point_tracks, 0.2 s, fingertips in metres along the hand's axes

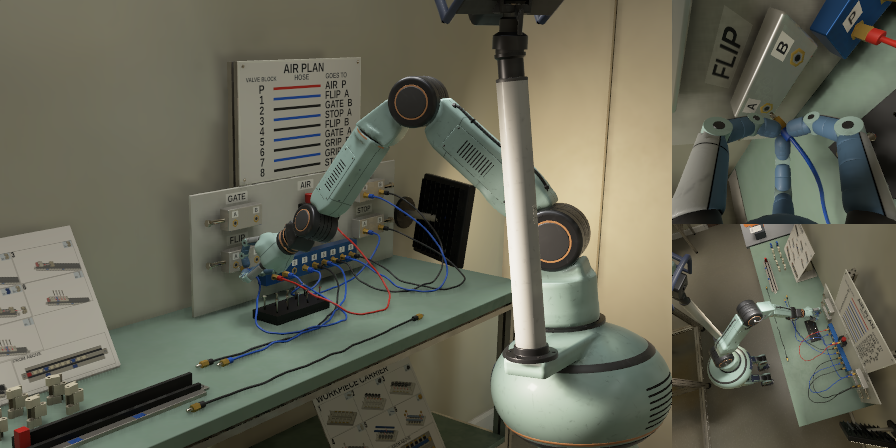R -207 108 2077, -65 43 62, 44 88 -16, 9, tips 0 -12 131, 11 5 132, -12 5 132. Base. Camera 659, 1 -98 -21
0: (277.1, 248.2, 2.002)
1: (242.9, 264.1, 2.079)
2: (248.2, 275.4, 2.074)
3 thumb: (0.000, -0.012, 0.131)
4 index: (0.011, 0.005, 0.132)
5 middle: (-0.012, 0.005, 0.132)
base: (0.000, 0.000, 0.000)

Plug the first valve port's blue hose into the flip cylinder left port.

0: (275.7, 247.0, 2.004)
1: (242.3, 264.7, 2.081)
2: (246.0, 272.4, 2.078)
3 thumb: (0.000, -0.013, 0.132)
4 index: (-0.005, 0.002, 0.119)
5 middle: (0.005, 0.003, 0.120)
